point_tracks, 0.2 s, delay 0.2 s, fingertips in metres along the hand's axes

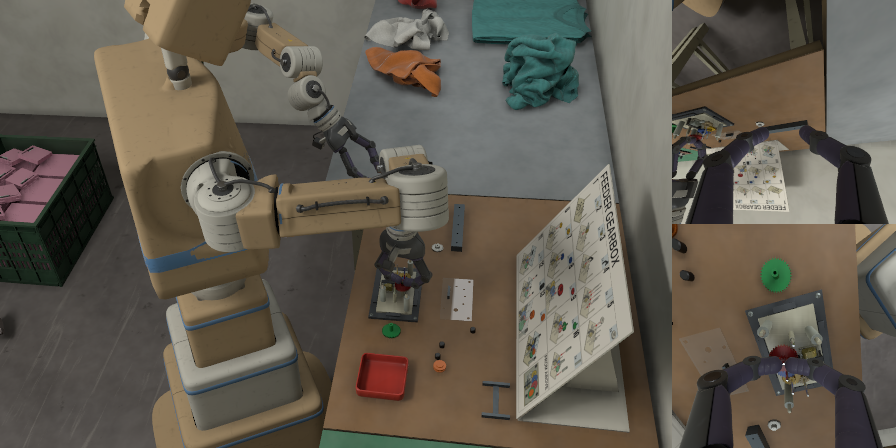R 137 124 1583, 6 74 67, -89 -25 37, 2, tips 0 -10 130, 0 9 130. L 84 -118 1764, 63 72 27, 43 -62 65, 35, tips 0 26 146, 0 -25 147. Base. Camera 1196, -7 -75 -66
0: (401.2, 240.7, 1.504)
1: (406.7, 284.8, 1.579)
2: (396.6, 281.7, 1.588)
3 thumb: (0.000, -0.010, 0.130)
4 index: (0.000, 0.009, 0.130)
10: (338.6, 131.9, 1.731)
11: (376.5, 164.8, 1.782)
12: (366.9, 178.6, 1.746)
13 thumb: (0.000, 0.026, 0.146)
14 index: (0.000, -0.025, 0.147)
base: (0.000, 0.000, 0.000)

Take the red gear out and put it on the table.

0: (401.3, 227.6, 1.480)
1: (406.3, 273.0, 1.556)
2: (397.1, 270.3, 1.563)
3 thumb: (0.000, -0.003, 0.125)
4 index: (0.000, -0.002, 0.124)
